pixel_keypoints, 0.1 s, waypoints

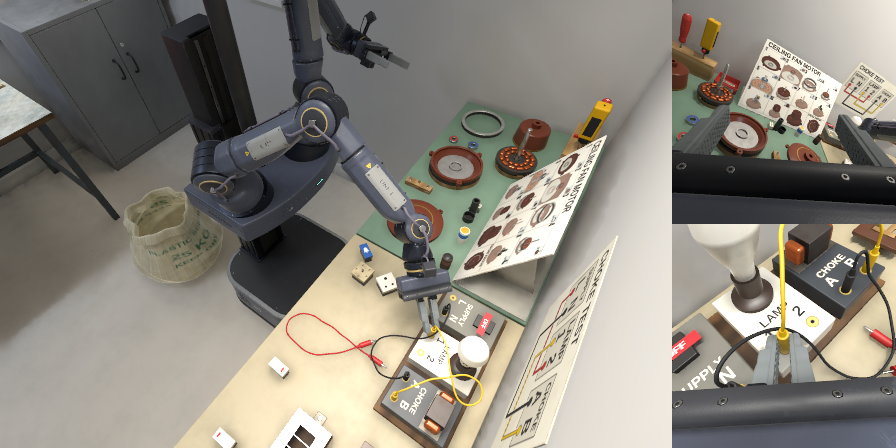R 214 230 833, 19 98 2, -98 19 -9, 10. L 179 -482 1118, 72 57 -39, -62 28 -73, 110. Base. Camera 876, -4 -61 -79

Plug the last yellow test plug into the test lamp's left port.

R584575505597651506589654507 L528238500547259500568262500 B500500500
